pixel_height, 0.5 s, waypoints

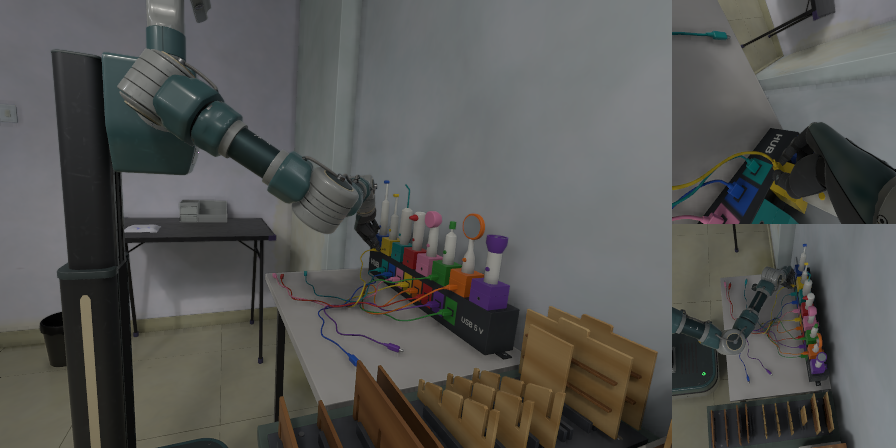R 142 237 992, 58 81 1, -31 21 93, 0, tips 15 36 124, 16 58 125, 7 45 65, -10 42 58, -22 41 52. Base. Camera 355, 1 17 99, 100 -6 0

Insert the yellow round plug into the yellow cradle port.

R377246117500501501499t501509497i501492497m500500500r499501499l500501500 B500500500
